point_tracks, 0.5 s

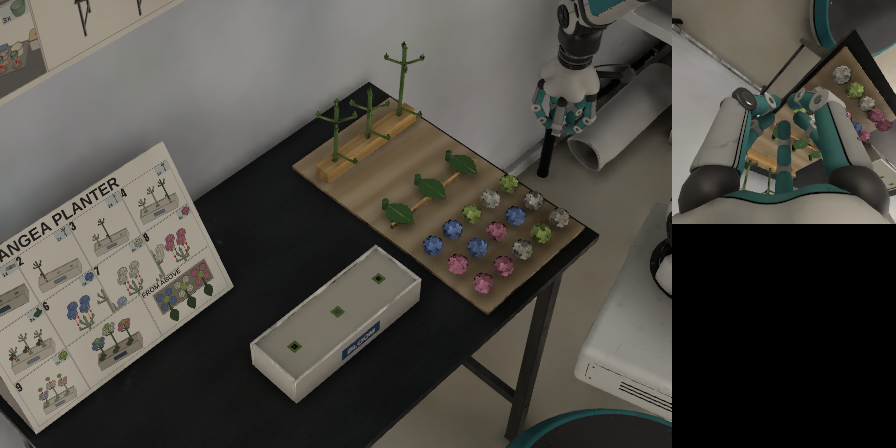R 414 -188 1989, 1 65 76, -85 41 -34, 25, tips 0 -21 147, 19 -7 147, 12 17 147, -12 17 147, -19 -7 147. Base. Camera 1545, 0 -65 -76
0: (570.8, 71.2, 1.897)
1: (569.9, 116.1, 1.996)
2: (550.8, 125.3, 1.981)
3: (0.000, -0.021, 0.147)
4: (0.019, -0.007, 0.147)
5: (0.012, 0.017, 0.147)
6: (-0.012, 0.017, 0.147)
7: (-0.019, -0.007, 0.147)
base: (0.000, 0.000, 0.000)

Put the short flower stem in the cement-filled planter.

0: (508.6, 56.9, 1.880)
1: (512.9, 105.9, 1.974)
2: (488.8, 109.1, 1.969)
3: (0.000, -0.020, 0.147)
5: (0.012, 0.017, 0.146)
6: (-0.012, 0.017, 0.146)
